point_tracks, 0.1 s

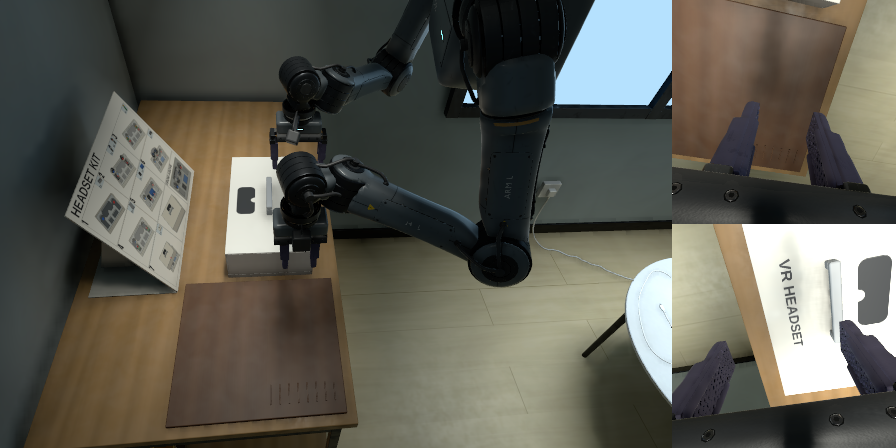R -89 -145 1027, -8 68 73, -99 2 -13, 94. L -72 68 864, -8 67 73, 99 -3 14, 44. Base. Camera 882, 8 -68 -73
0: (297.8, 116.5, 0.939)
1: (321.3, 160.5, 1.034)
2: (272.0, 160.8, 1.019)
10: (299.4, 215.8, 0.776)
11: (314.4, 257.3, 0.869)
12: (281.7, 258.7, 0.860)
base: (0.000, 0.000, 0.000)

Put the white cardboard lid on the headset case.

done
